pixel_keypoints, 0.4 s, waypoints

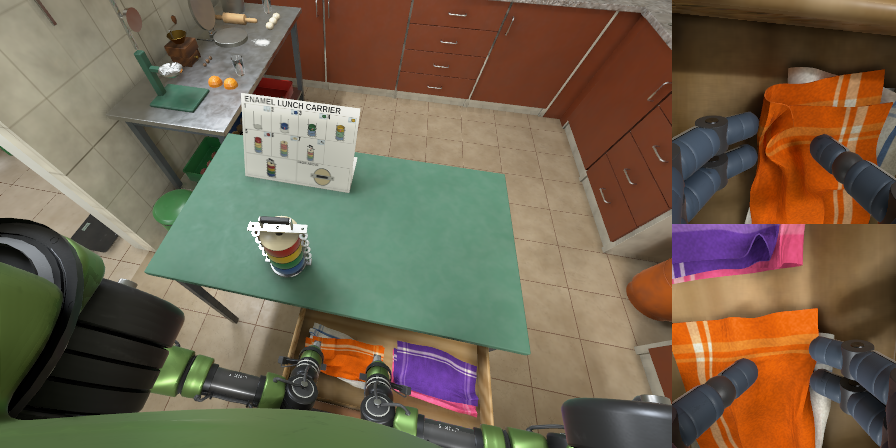R 107 447 816, 2 45 90, -21 88 -43, 32, tips 0 -25 145, 12 24 146, -12 24 146. L -64 415 835, 2 44 90, 21 -88 43, 32, tips 0 25 145, 12 -24 147, -12 -24 147. Base. Camera 1670, 0 -53 -85

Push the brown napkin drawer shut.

R541726483537715481535741482t500500500i500500500m500500500 L474702483480689486475723477t500500500i500499500m500499500 B500500500
